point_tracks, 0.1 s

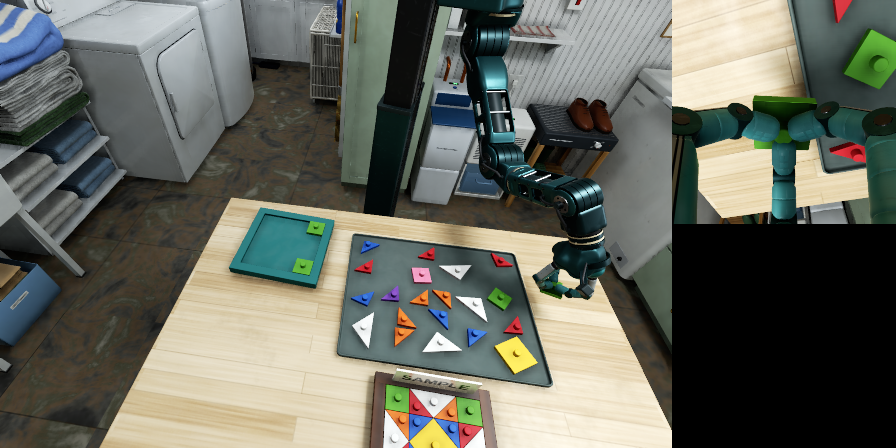R 509 148 787, -4 68 73, -61 -59 52, 9, tips 0 -13 135, 11 6 136, -11 6 136. Base. Camera 732, 4 -69 -73
0: (579.5, 254.6, 0.699)
1: (556.3, 289.8, 0.780)
2: (544.8, 281.5, 0.795)
3: (0.000, -0.013, 0.135)
4: (0.011, 0.006, 0.136)
5: (-0.011, 0.006, 0.136)
base: (0.000, 0.000, 0.000)

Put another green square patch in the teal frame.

0: (580.1, 255.1, 0.699)
1: (555.0, 289.0, 0.782)
2: (546.9, 283.1, 0.792)
3: (0.000, 0.000, 0.126)
4: (-0.007, -0.004, 0.120)
5: (0.007, -0.005, 0.120)
base: (0.000, 0.000, -0.039)
